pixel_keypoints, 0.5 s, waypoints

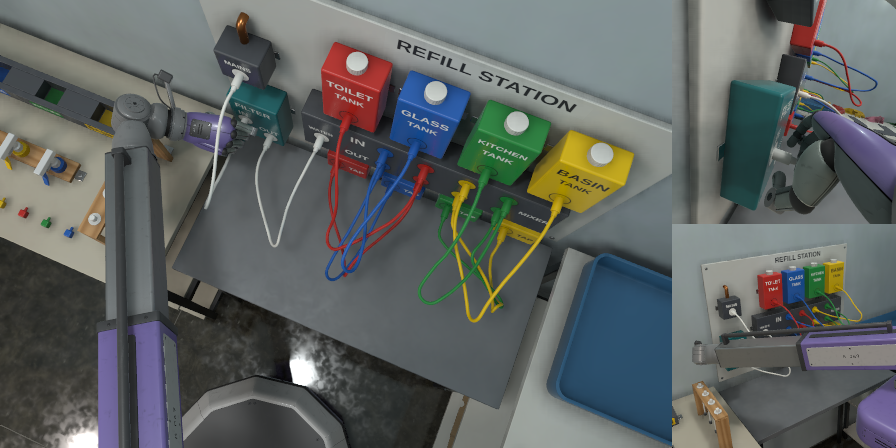R -192 -203 1179, 48 -9 87, 85 30 -44, 18, tips 16 22 106, 17 75 105, 7 35 82, -9 31 76, -18 31 66. Base. Camera 2017, -1 -25 -97

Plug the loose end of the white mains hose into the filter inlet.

R367349494398351496415358493t500498500i500501500m499502505r500501503l500502507 B500500500
